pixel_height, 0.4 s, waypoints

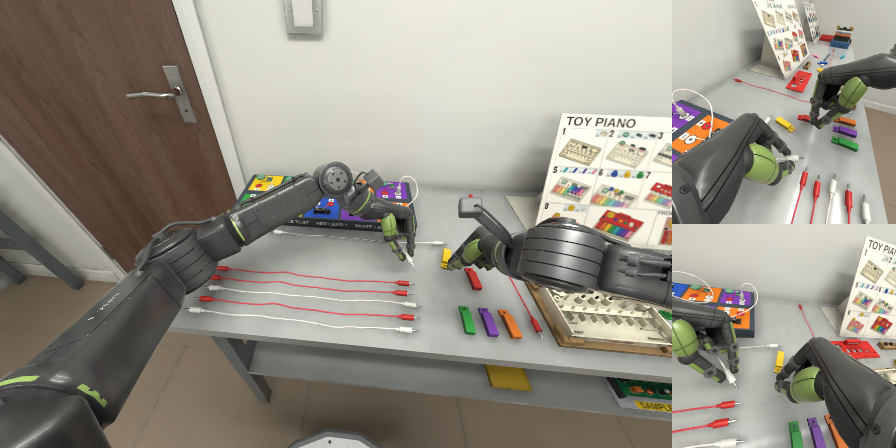R 233 392 320, -32 93 21, 55 0 83, 0, tips 14 41 125, 17 52 126, 6 43 70, -10 41 62, -21 40 56. L 150 407 361, 33 78 -54, -83 -2 -55, 0, tips 14 -34 125, 16 -55 126, 7 -44 64, -10 -41 57, -21 -41 52. Base. Head 6 42. Camera 468, 0 67 74, 100 0 0

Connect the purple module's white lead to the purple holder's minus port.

R498243121499445499500t501501500i500499500m500500498r500501497l501501498 L397225097533520503499t502491498i502510497m500499499r499499499l501500500 B500500500
